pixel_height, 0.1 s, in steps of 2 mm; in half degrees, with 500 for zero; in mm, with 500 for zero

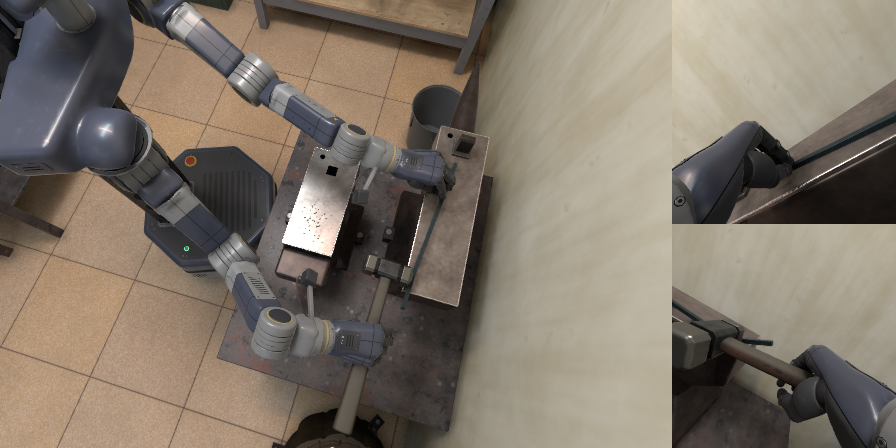R 92 818 50, 46 88 10, 88 -43 -22, 0, tips 12 42 120, 18 59 126, 6 40 76, -10 35 68, -23 36 63. L 234 799 347, 57 81 -13, -79 58 18, 0, tips 13 -44 124, 21 -52 126, 4 -53 125, -12 -46 121, -28 -49 109. Camera 1646, 0 95 32, 100 0 0

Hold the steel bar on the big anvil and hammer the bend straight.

R384331416504500499501t502505499i501493498m501501494r501502494l502502495 L439192422500500501500t502493498i499506498m500503499r500501500l500500500
